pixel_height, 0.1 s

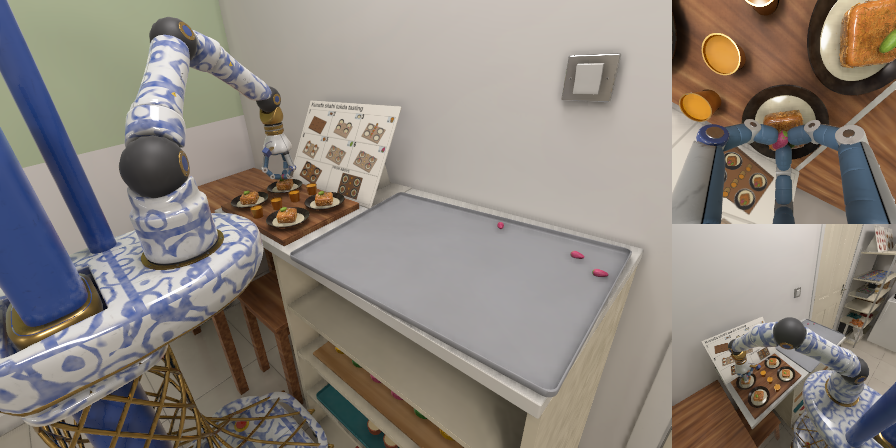R -220 395 1134, 0 100 0, -76 0 66, 12, tips 0 -16 132, 11 6 133, -12 6 133. Base. Camera 460, -5 46 89, 99 11 0

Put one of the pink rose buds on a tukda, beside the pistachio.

R283178063500502500488t500503498i498496498m500498499 B500500500
